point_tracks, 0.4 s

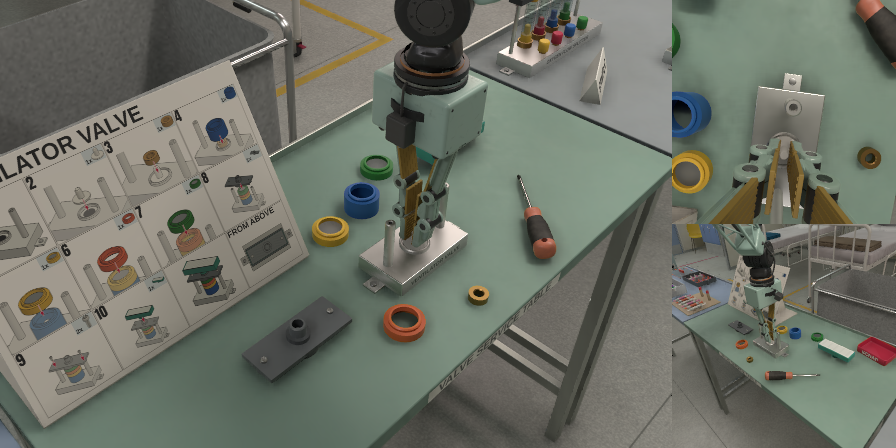R 114 3 1026, 0 76 66, 70 46 -54, 10. Camera 736, 0 -75 -66
0: (421.9, 156.2, 0.947)
1: (407.3, 220.1, 1.034)
2: (423.5, 229.9, 1.018)

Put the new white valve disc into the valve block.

0: (421.9, 156.8, 0.948)
1: (400.9, 216.7, 1.041)
2: (430.2, 234.5, 1.012)
